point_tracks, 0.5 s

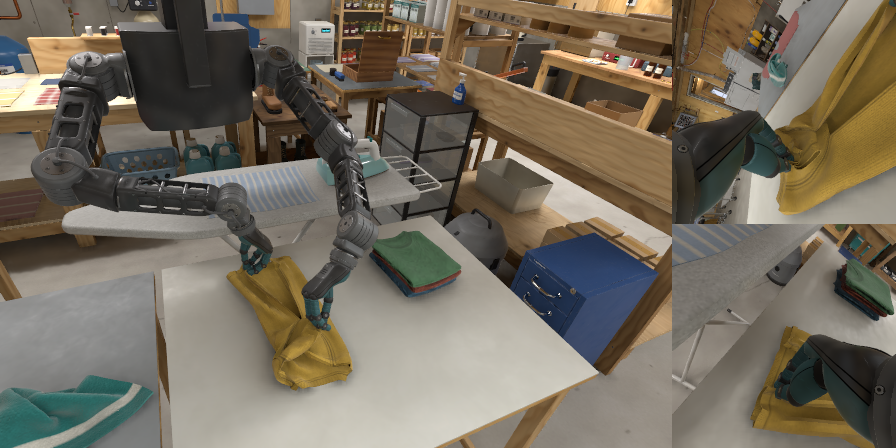R -240 115 1048, -39 83 41, 84 14 52, 0, tips 15 40 124, 21 49 125, 3 47 126, -12 47 122. L -32 222 860, 8 98 19, 85 -17 49, 0, tips 14 -45 124, 22 -52 126, 5 -49 125, -12 -47 121. Base. Camera 740, 5 -82 -57
0: (261.1, 229.1, 0.999)
1: (244.1, 264.5, 1.043)
2: (251.1, 265.1, 1.054)
3: (0.015, 0.040, 0.124)
4: (0.021, 0.049, 0.125)
5: (0.003, 0.047, 0.126)
6: (-0.012, 0.047, 0.122)
10: (316.0, 270.6, 0.837)
11: (324.9, 319.9, 0.865)
12: (317.1, 322.6, 0.855)
13: (0.014, -0.045, 0.124)
14: (0.022, -0.052, 0.126)
15: (0.005, -0.049, 0.125)
16: (-0.012, -0.047, 0.121)
base: (0.000, 0.000, 0.000)

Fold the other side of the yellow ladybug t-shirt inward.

0: (266.1, 230.1, 1.008)
1: (248.2, 265.1, 1.051)
2: (255.1, 265.8, 1.062)
3: (0.021, 0.080, 0.101)
4: (0.018, 0.024, 0.112)
5: (0.006, 0.035, 0.118)
6: (-0.012, 0.048, 0.122)
10: (318.5, 273.0, 0.852)
11: (327.1, 321.4, 0.881)
12: (319.5, 324.0, 0.871)
13: (0.021, -0.083, 0.101)
14: (0.018, -0.026, 0.113)
15: (0.005, -0.038, 0.119)
